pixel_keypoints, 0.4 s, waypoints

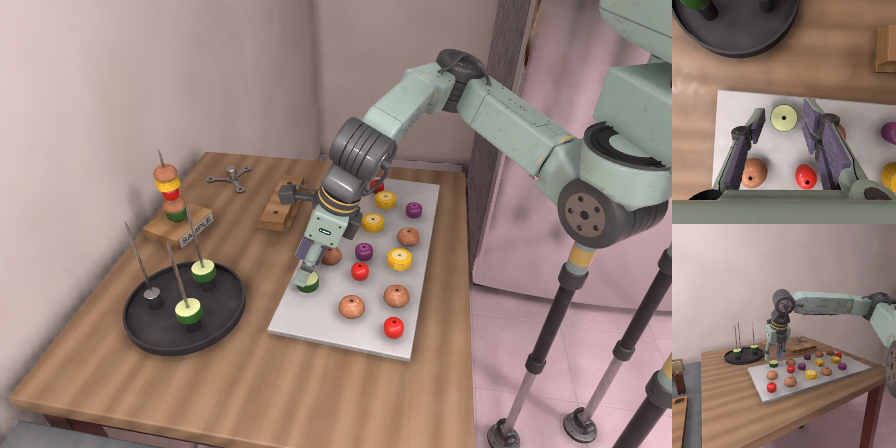R -50 69 807, -35 69 63, 18 -61 77, 48. Base. Camera 613, -2 -78 -62

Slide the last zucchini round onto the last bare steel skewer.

R493500518466594517475553516 B500500500
